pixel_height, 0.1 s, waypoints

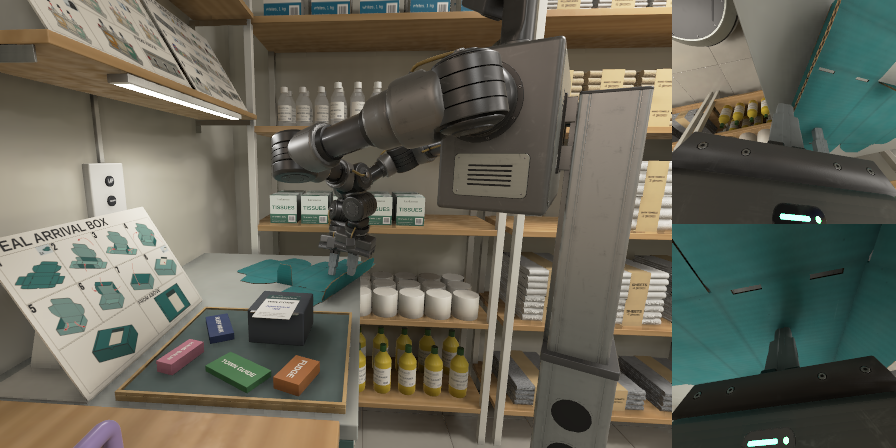R -11 379 1151, -15 95 -27, 90 2 -43, 0. L 48 330 1012, -9 97 24, -89 -19 43, 0. Base. Camera 396, 0 18 98, 100 -1 0

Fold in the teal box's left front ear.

R331273008500500499501 L345287039504497517501 B500500500
